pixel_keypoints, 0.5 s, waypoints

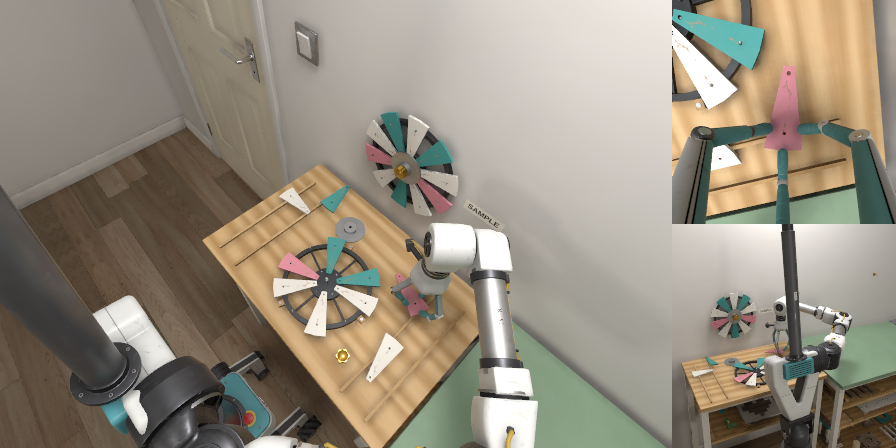R 203 200 856, 0 56 83, 100 3 -2, 37, tips 0 -24 197, 21 16 198, -23 11 198. Camera 867, 1 -56 -83

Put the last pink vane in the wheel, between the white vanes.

R526608476513634479530636479t500532487i458471478m544477479
